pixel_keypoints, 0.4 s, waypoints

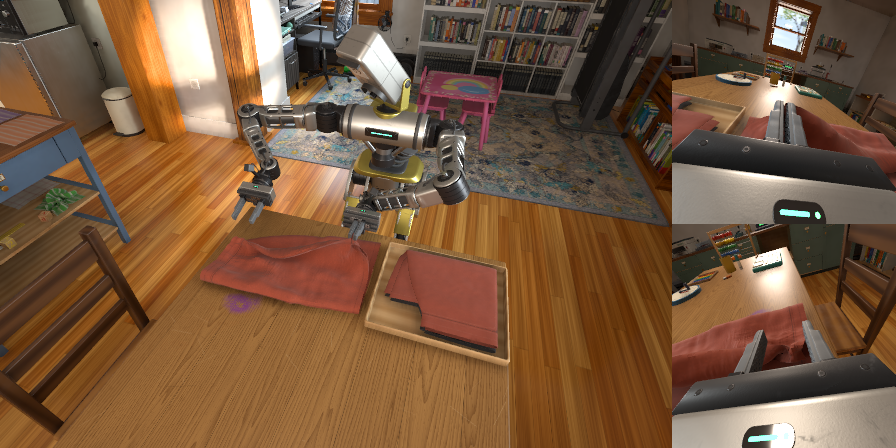R -289 -21 1137, -31 80 -51, -95 -21 24, 50. L 51 32 1062, -31 50 -81, -95 -22 23, 4. Base. Camera 840, 0 -75 -66

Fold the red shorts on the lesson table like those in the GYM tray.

R423430482419480495400474495 L526486500513515499518516501 B500500500
